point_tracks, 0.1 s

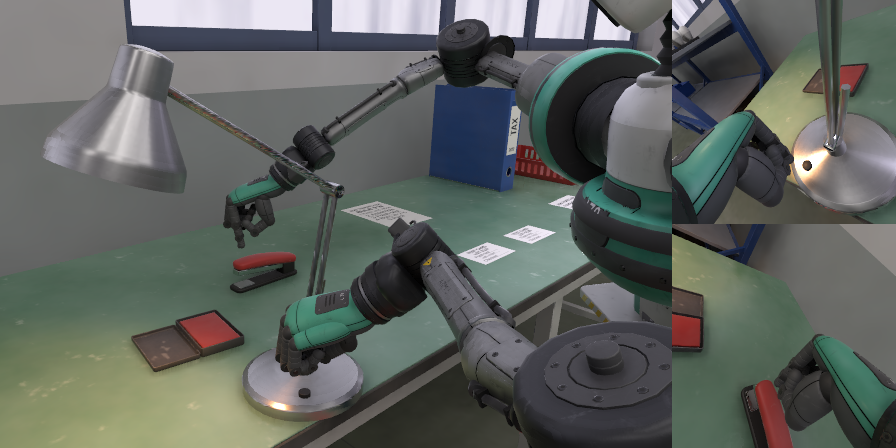R -175 33 1056, -16 94 31, -99 -16 -4, 0, tips 21 44 80, 17 48 125, 6 43 75, -10 40 66, -22 39 60. L -37 179 702, -17 86 49, 98 17 4, 0, tips 21 -44 80, 18 -47 124, 6 -43 75, -10 -41 66, -22 -39 60. Camera 461, 2 -95 -31
0: (249.0, 179.0, 1.019)
1: (246.9, 241.4, 1.057)
2: (236.3, 239.7, 1.056)
3: (0.021, 0.044, 0.080)
4: (0.017, 0.048, 0.125)
5: (0.006, 0.043, 0.075)
6: (-0.010, 0.040, 0.066)
7: (-0.022, 0.039, 0.060)
10: (320.5, 290.1, 0.643)
11: (313.3, 368.4, 0.702)
12: (297.4, 365.8, 0.701)
13: (0.021, -0.044, 0.080)
14: (0.018, -0.047, 0.124)
15: (0.006, -0.043, 0.075)
16: (-0.010, -0.041, 0.066)
17: (-0.022, -0.039, 0.060)

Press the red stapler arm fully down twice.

0: (249.5, 178.5, 1.017)
1: (247.3, 241.0, 1.056)
2: (236.7, 239.3, 1.055)
5: (0.006, 0.043, 0.074)
7: (-0.022, 0.039, 0.059)
10: (325.8, 271.5, 0.609)
11: (317.8, 355.4, 0.668)
12: (301.2, 352.6, 0.667)
13: (0.021, -0.045, 0.081)
14: (0.017, -0.049, 0.125)
